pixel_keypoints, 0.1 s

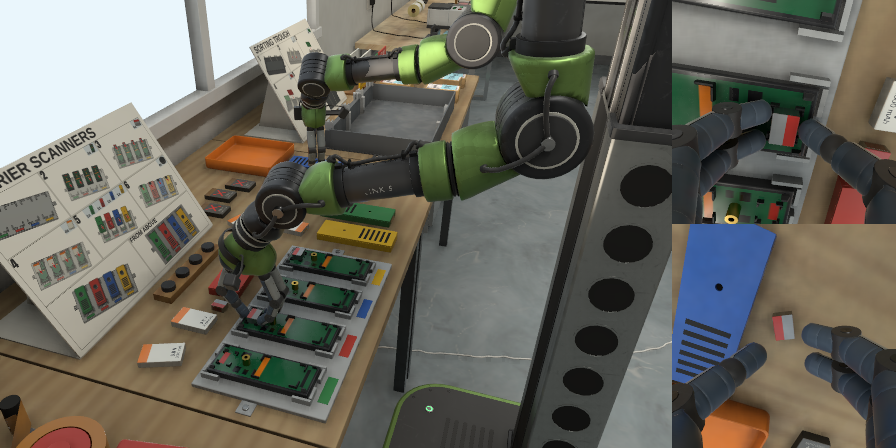R -53 -166 1363, 1 86 52, 17 51 -84, 25, tips 0 -21 145, 12 21 146, -12 22 147. L -134 144 899, 2 86 51, -97 -11 23, 20, tips 0 19 144, 12 -17 145, -12 -20 146. Base. Camera 623, 0 -86 -52

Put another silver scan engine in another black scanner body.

R476336505476399506479411502t500498500i500500500m500500500 L411537499405625500431632498t500503500i500496500m500499500 B500500500
